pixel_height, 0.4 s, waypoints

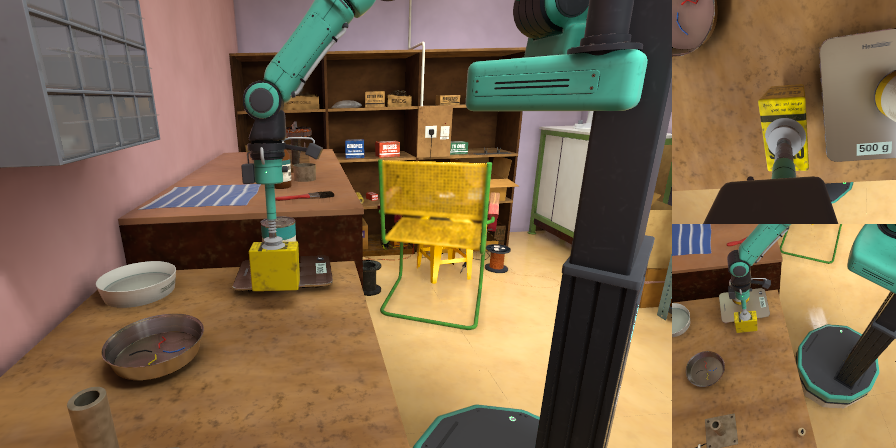R -128 272 723, 0 100 -9, -1 9 100, 0. Camera 397, -1 30 96, 100 3 0

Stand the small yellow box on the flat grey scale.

R274237117500492500500
